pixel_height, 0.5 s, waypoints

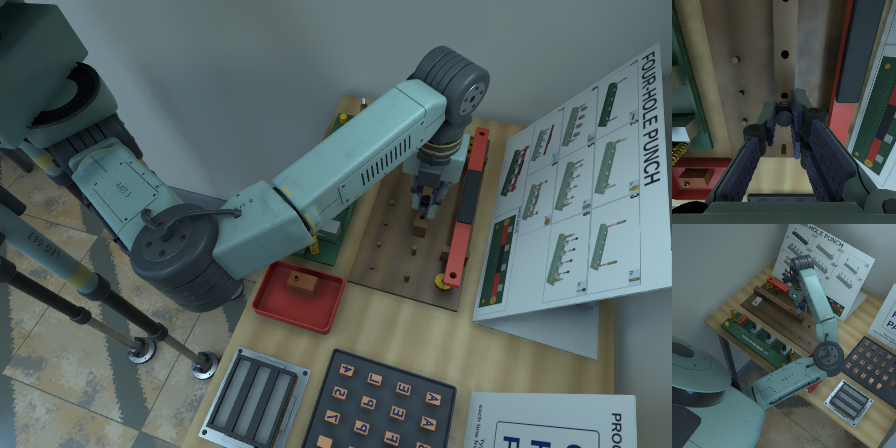R 113 587 401, 0 100 0, 95 0 -31, 14. Base. Camera 687, -6 85 52, 100 7 0

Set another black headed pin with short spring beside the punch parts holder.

R423206081500500500486 B501500500
